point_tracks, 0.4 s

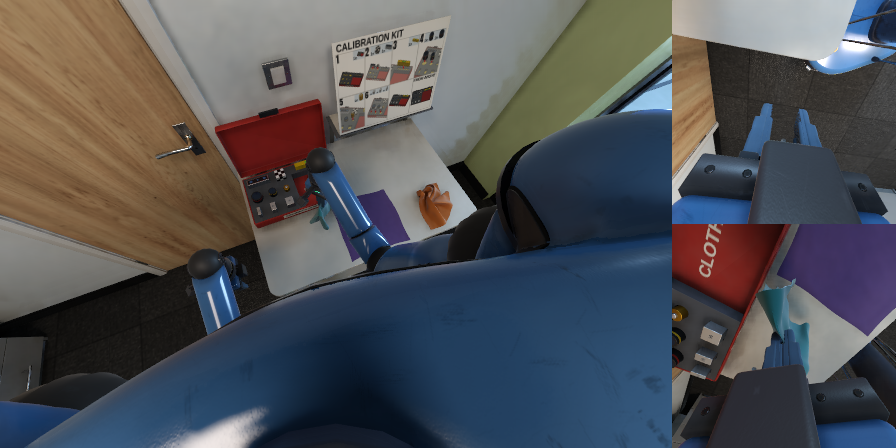R -47 -78 820, -3 39 92, 89 43 -16, 3. L -308 186 753, 0 40 91, 36 85 -38, 30. Base. Head -22 66. Camera 864, 0 -41 -91
0: (320.6, 182.5, 0.709)
1: (318.8, 199.6, 0.822)
2: (324.6, 202.4, 0.818)
10: (224.4, 272.4, 0.644)
11: (242.0, 287.4, 0.744)
12: (238.9, 272.9, 0.763)
base: (0.000, 0.000, 0.000)
head: (-0.384, 1.152)

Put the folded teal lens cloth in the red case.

0: (322.5, 180.4, 0.715)
1: (320.9, 196.5, 0.829)
2: (325.8, 200.9, 0.823)
